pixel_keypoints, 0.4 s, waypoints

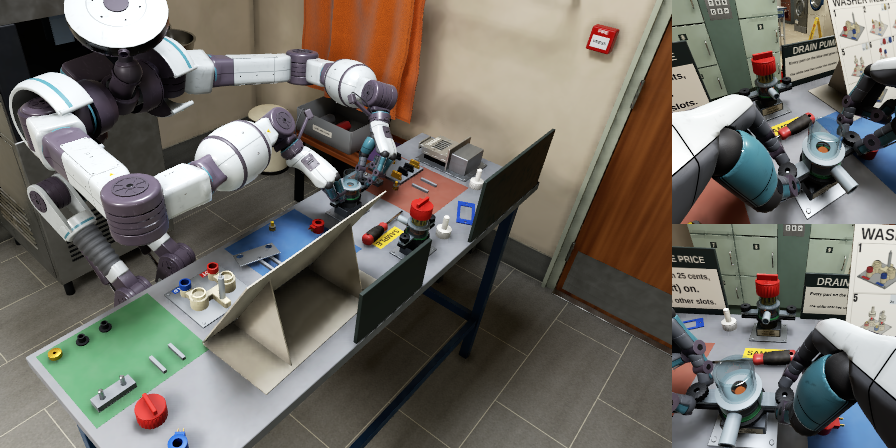R -2 -80 1476, 33 54 77, 58 53 -62, 5, tips 15 40 152, 24 77 155, 9 54 80. L 85 -132 1555, -43 85 29, -59 -51 63, 7, tips 26 -38 153, 24 -76 155, 9 -55 80. Base. Camera 915, 6 -80 -60

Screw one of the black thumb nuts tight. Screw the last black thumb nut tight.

R480411508497454498499459500t514541482i507461481m500501499 L550380491527429497529433500t500460482i508541479m500499499 B500500500
